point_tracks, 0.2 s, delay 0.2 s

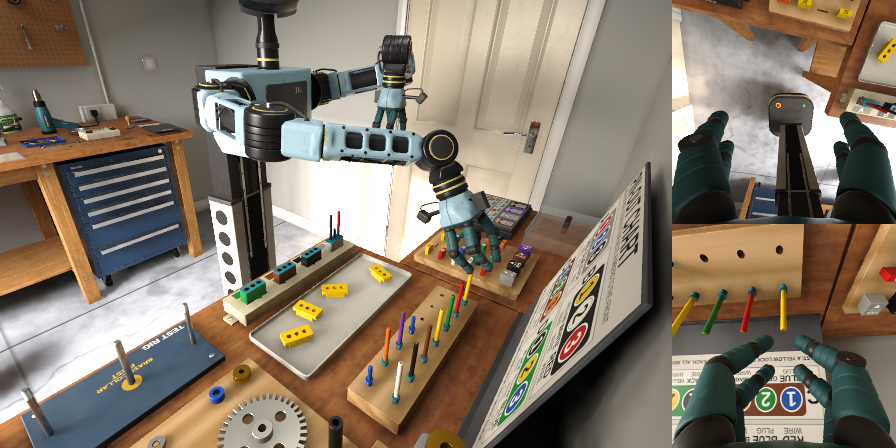R 270 69 635, 40 91 3, 69 -32 65, 21, tips 19 -18 131, 19 18 131, -19 19 131, -19 -18 131. L 148 -240 960, -2 89 46, -48 39 -78, 112, tips 19 66 131, 19 -66 131, -19 -66 131, -19 66 131. Base. Camera 482, 2 -89 -46
0: (455.2, 200.6, 0.631)
1: (476.1, 264.4, 0.621)
2: (485.1, 255.8, 0.648)
3: (0.019, -0.018, 0.131)
4: (0.019, 0.018, 0.131)
5: (-0.019, 0.019, 0.131)
6: (-0.019, -0.018, 0.131)
10: (392.0, 91.7, 0.905)
11: (379.0, 142.2, 0.908)
12: (396.0, 132.9, 1.012)
13: (0.019, 0.066, 0.131)
14: (0.019, -0.066, 0.131)
15: (-0.019, -0.066, 0.131)
16: (-0.019, 0.066, 0.131)
base: (0.000, 0.000, 0.000)

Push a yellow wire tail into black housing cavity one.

0: (452.3, 210.4, 0.641)
1: (473.1, 273.3, 0.631)
2: (482.0, 264.5, 0.658)
6: (-0.019, -0.019, 0.131)
10: (391.9, 91.7, 0.905)
11: (379.0, 142.2, 0.908)
12: (396.0, 132.9, 1.012)
